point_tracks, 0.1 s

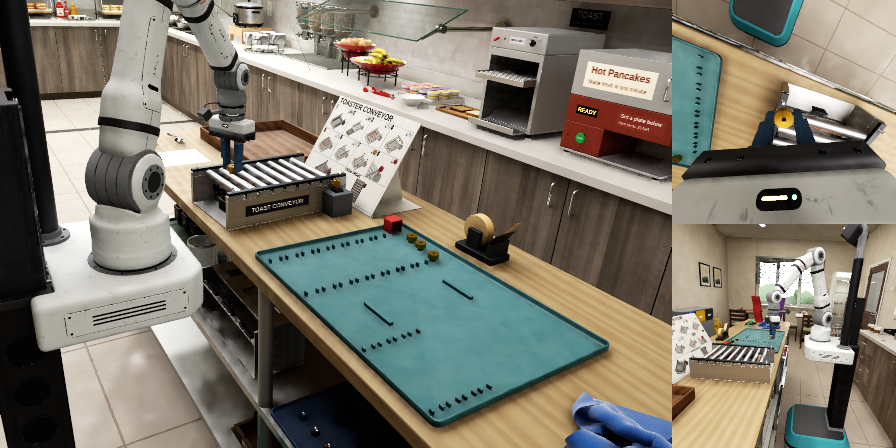R -261 -147 1461, -6 92 39, -85 -25 46, 26. Base. Camera 635, 6 -92 -39
0: (231.1, 117.7, 1.414)
1: (238.7, 166.6, 1.451)
2: (224.5, 162.8, 1.472)
base: (0.000, 0.000, 0.000)

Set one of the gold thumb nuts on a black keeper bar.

0: (231.5, 121.4, 1.418)
1: (235.1, 168.9, 1.461)
2: (228.9, 167.3, 1.470)
